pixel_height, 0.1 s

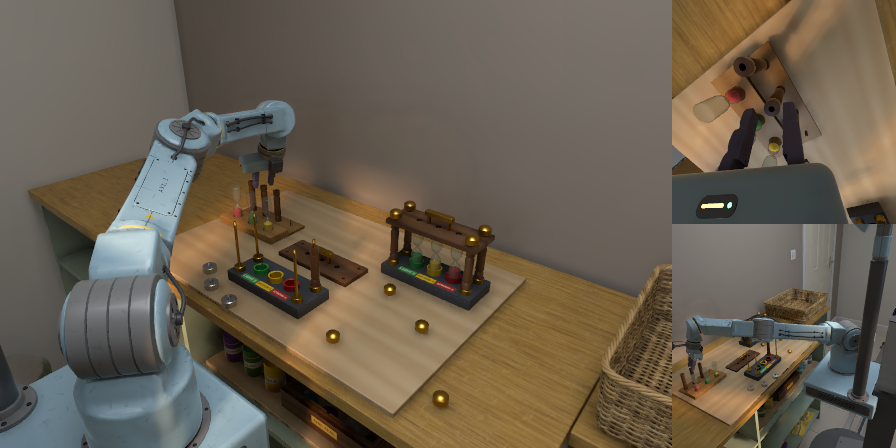R -182 494 1230, -17 94 30, 88 1 48, 31. Base. Camera 614, 0 45 89, 100 1 0

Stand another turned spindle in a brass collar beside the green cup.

R268186102 B500500500
